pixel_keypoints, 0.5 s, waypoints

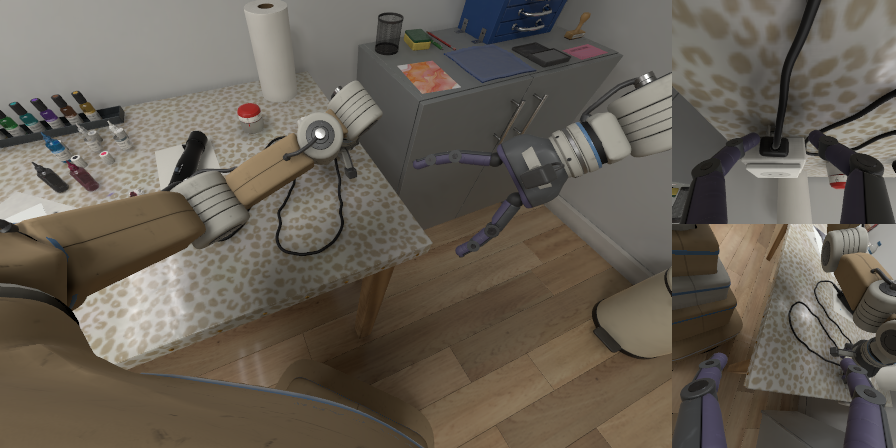R 164 -28 426, -71 35 61, -44 -90 1, 126, tips 0 -74 146, 0 74 147. L -17 -169 671, -20 3 98, -92 33 -20, 56, tips 0 37 146, 0 -36 147. Camera 474, 0 -59 -81

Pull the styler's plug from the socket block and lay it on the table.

R694416500t500499500i500500500 L503341428474379439509365443t500500500i500500500
